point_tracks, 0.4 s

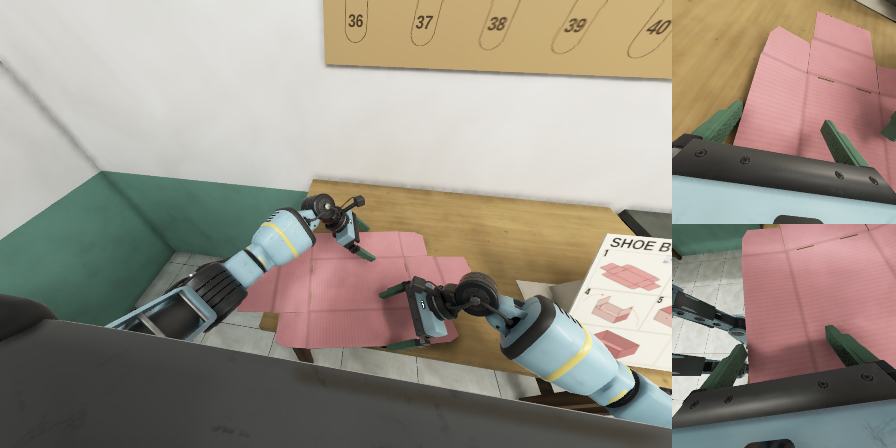R 129 233 547, -69 48 54, -3 -77 64, 110. L 100 57 700, 71 48 52, 4 71 -70, 110. Base. Camera 594, 0 -67 -74
0: (433.6, 304.5, 0.483)
1: (392.9, 348.1, 0.506)
2: (383.4, 292.5, 0.589)
10: (340.2, 222.7, 0.637)
11: (370.0, 258.2, 0.654)
12: (364.2, 226.2, 0.745)
base: (0.000, 0.000, 0.000)

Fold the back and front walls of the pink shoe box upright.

0: (422.9, 310.7, 0.465)
1: (376.0, 347.1, 0.500)
2: (377.6, 291.3, 0.581)
10: (344.6, 220.4, 0.635)
11: (370.5, 260.3, 0.641)
12: (371.5, 228.0, 0.733)
